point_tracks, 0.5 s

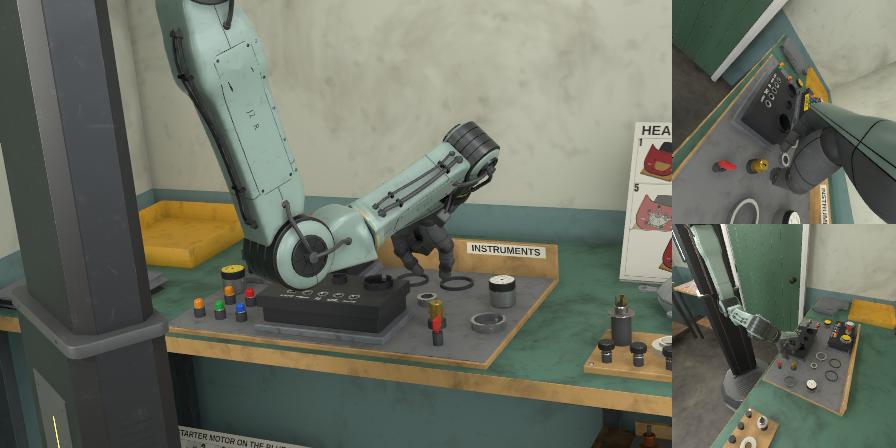R 156 75 1856, 28 81 52, -80 -10 59, 17, tips 19 31 148, 20 82 150, 8 53 89, -14 48 80. Base. Camera 747, -9 -95 -29
0: (411.7, 209.0, 1.794)
1: (438.9, 269.4, 1.845)
2: (419.8, 266.5, 1.867)
3: (0.019, 0.031, 0.148)
4: (0.020, 0.082, 0.150)
5: (0.008, 0.053, 0.089)
6: (-0.014, 0.048, 0.080)
base: (0.000, 0.000, 0.000)

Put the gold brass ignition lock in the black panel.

0: (416.5, 228.9, 1.815)
1: (442.8, 286.9, 1.870)
2: (422.9, 284.6, 1.890)
3: (0.019, 0.031, 0.149)
5: (0.008, 0.052, 0.089)
